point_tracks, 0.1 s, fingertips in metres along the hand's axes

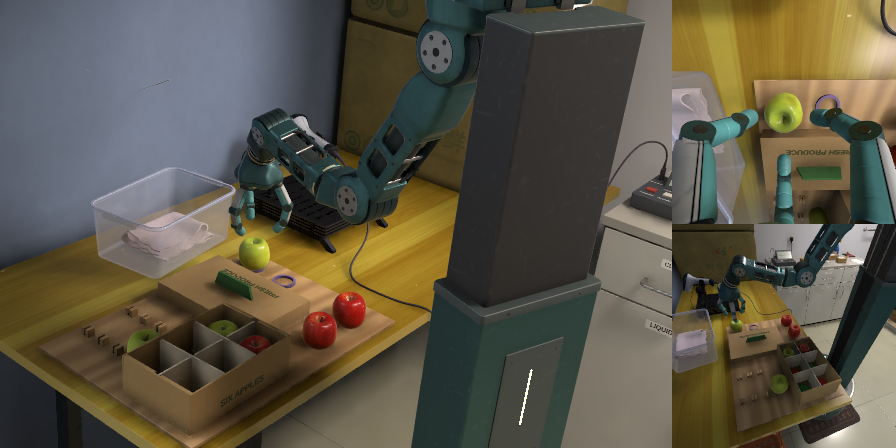R -164 -2 1952, -8 90 43, 35 43 -83, 70, tips 0 -43 152, 37 22 152, -37 22 152. Base. Camera 1714, 9 -90 -44
0: (258.2, 167.9, 1.900)
1: (249.2, 212.6, 1.990)
2: (261.6, 231.4, 1.915)
3 thumb: (0.000, -0.043, 0.152)
4 index: (0.037, 0.022, 0.152)
5 middle: (-0.037, 0.022, 0.152)
base: (0.000, 0.000, 0.000)

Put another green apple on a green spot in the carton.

0: (257.3, 171.6, 1.903)
1: (248.4, 216.0, 1.993)
2: (260.7, 235.0, 1.918)
4 index: (0.038, 0.022, 0.152)
5 middle: (-0.038, 0.022, 0.152)
